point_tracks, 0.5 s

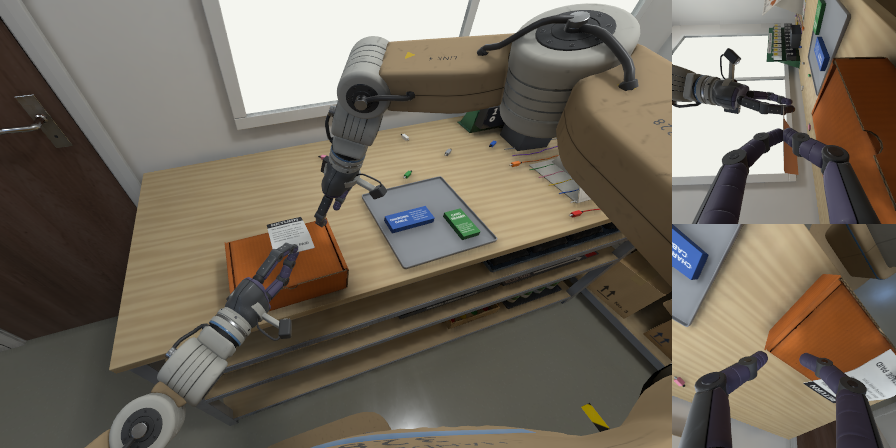R -12 -24 626, -19 57 80, -52 63 -57, 36, tips 0 -27 146, 0 26 146. L -82 54 545, 49 -64 59, 0 68 73, 0, tips 0 6 145, 0 -6 146. Base. Head -17 48. Camera 1414, 0 -67 -75
0: (340.9, 172.3, 0.530)
1: (336.4, 204.0, 0.642)
2: (322.3, 220.0, 0.610)
3: (0.000, -0.027, 0.146)
4: (0.000, 0.026, 0.146)
10: (248.3, 303.5, 0.475)
11: (291.9, 255.2, 0.553)
12: (290.7, 248.7, 0.538)
13: (0.000, 0.006, 0.145)
14: (0.000, -0.006, 0.146)
base: (0.000, 0.000, 0.000)
head: (-0.301, 0.839)

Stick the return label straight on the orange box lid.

0: (332.4, 175.6, 0.528)
1: (330.5, 205.9, 0.642)
2: (313.8, 223.9, 0.607)
3: (0.000, -0.030, 0.146)
4: (0.000, 0.030, 0.146)
10: (246.7, 293.2, 0.488)
11: (292.8, 261.0, 0.582)
12: (290.8, 252.4, 0.573)
13: (0.000, -0.005, 0.139)
14: (0.000, 0.012, 0.137)
head: (-0.300, 0.839)
